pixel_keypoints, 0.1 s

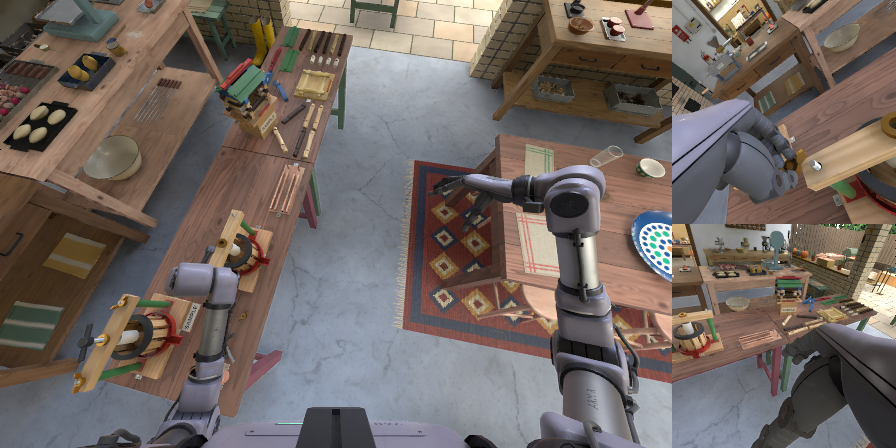R 292 -38 576, -42 55 72, -51 -80 31, 96, tips 15 -12 123, 26 105 124, 5 106 125, -16 106 122, -40 102 103. L -424 172 696, 1 36 93, 99 10 -5, 10, tips 14 -33 124, 22 -60 126, 5 -56 125, -12 -43 56, -28 -40 51. Base. Head 0 69. Camera 981, 0 -36 -93

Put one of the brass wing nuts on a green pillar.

R654427500t500500500 L338560504367571503362570503t504475490i499518493m500510495r500500500l500500500 B500500500
